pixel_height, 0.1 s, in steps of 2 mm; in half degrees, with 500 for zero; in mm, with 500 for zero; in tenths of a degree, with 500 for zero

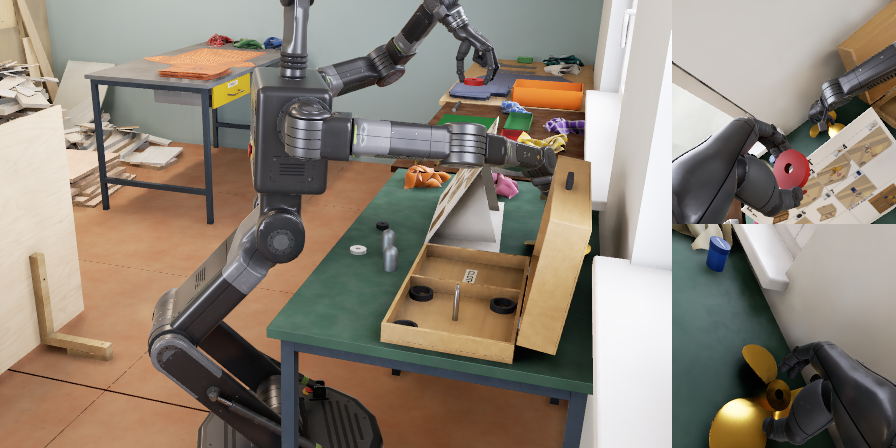R 589 701 1808, 0 100 0, 93 0 37, 61, tips 15 9 124, 24 85 126, 6 85 125, -10 40 66, -22 40 60. L 365 344 1962, 0 100 -1, -94 0 33, 45, tips 15 -17 124, 24 -77 125, 6 -76 125, -10 -43 56, -22 -42 50. Base. Camera 1556, 1 36 93, 100 -2 0

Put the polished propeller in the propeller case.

R559231425500500501499t500500500i500499500m500500500r500500500l500500500 L474077606500500500485t501485498i499509499m500506499r500500500l500500500 B500500500
